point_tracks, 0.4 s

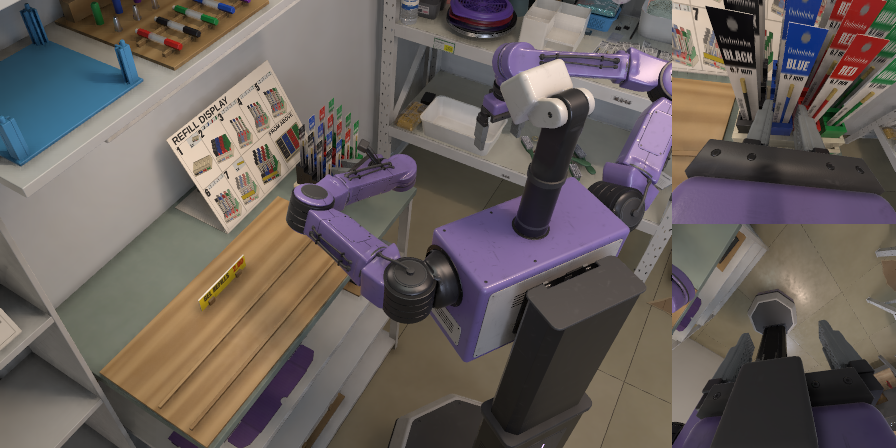R 387 -208 1508, 1 68 73, 90 -32 29, 94. L 15 -152 1721, -70 -12 70, 62 -57 53, 32. Base. Camera 1265, -1 -68 -73
0: (506.1, 94.4, 1.420)
1: (476.8, 142.9, 1.492)
2: (516.3, 129.3, 1.524)
10: (373.2, 170.0, 1.637)
11: (346.2, 162.5, 1.735)
12: (334.5, 172.5, 1.707)
base: (0.000, 0.000, 0.000)

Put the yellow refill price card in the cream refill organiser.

0: (506.0, 94.4, 1.420)
1: (476.7, 142.9, 1.491)
2: (516.2, 129.3, 1.524)
10: (378.7, 173.6, 1.622)
11: (351.4, 165.7, 1.720)
12: (339.6, 175.7, 1.693)
